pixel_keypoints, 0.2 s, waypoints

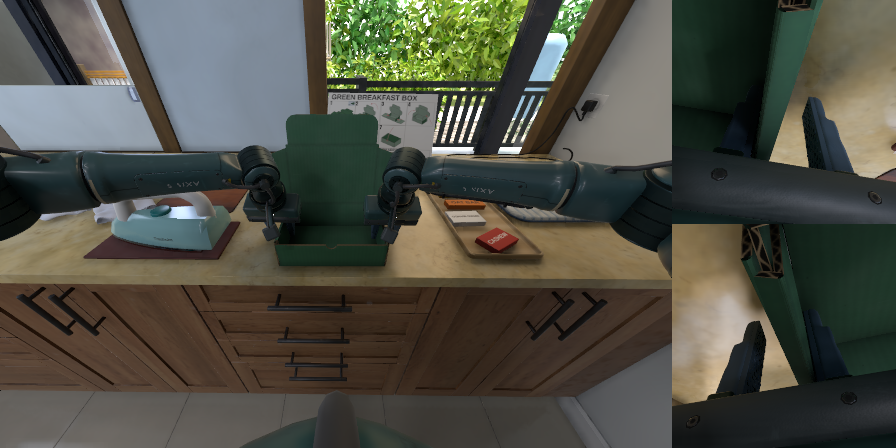R 116 23 552, 0 54 84, -100 -2 2, 32. L -132 16 560, 0 53 85, -100 -3 2, 33. Base. Head 0 36. Camera 1266, 0 -81 -59

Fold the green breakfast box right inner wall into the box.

R559467497557513497539512497 L434463501436507500455508501
